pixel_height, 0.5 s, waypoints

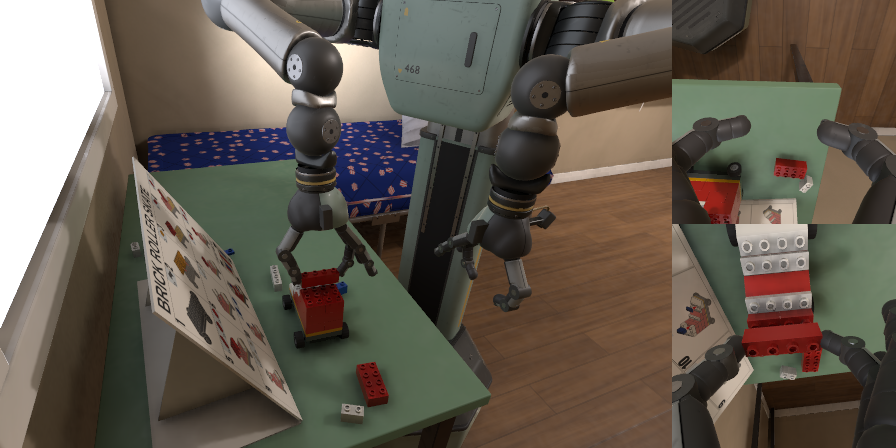R -6 398 525, 7 99 -10, 95 -4 31, 57, tips 0 -39 145, 23 82 144, 0 35 146, -23 83 143. L 257 398 494, 1 100 0, 32 0 -95, 50, tips 0 35 130, 23 -102 129, 0 -33 132, -23 -102 129. Base. Camera 530, 3 50 86, 100 -5 0

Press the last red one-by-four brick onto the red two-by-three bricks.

R319274125501500500485t500527494i500500500m500462487r500500500 L483289131500500500499t500500500i500501501m500500500r500500500 B500500500
